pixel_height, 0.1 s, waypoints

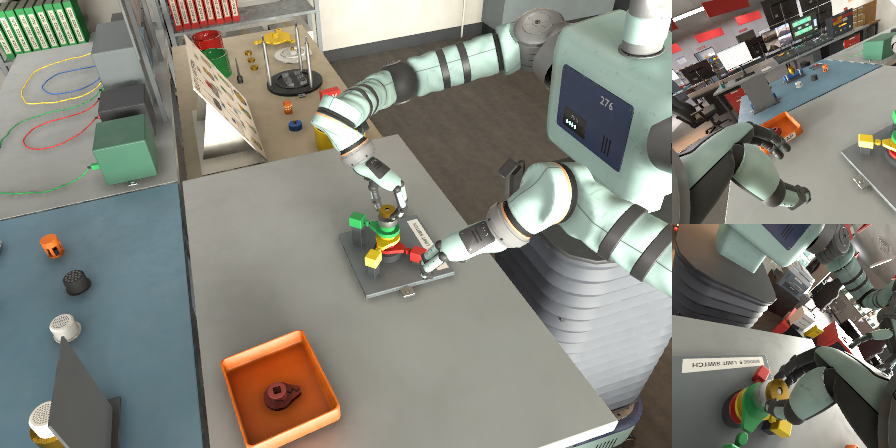R 53 627 768, 0 100 0, 80 0 -60, 22, tips 13 22 104, 20 57 105, 5 57 105. L 127 564 553, -14 92 37, 93 0 36, 48, tips 13 -8 105, 20 -70 106, 5 -70 106. Base. Camera 754, -5 65 76, 100 7 0

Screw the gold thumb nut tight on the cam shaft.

R386208127500531500485t502511497i499496499m501495499 L445262190500499500500t500500500i500500500m500501500 B500500500
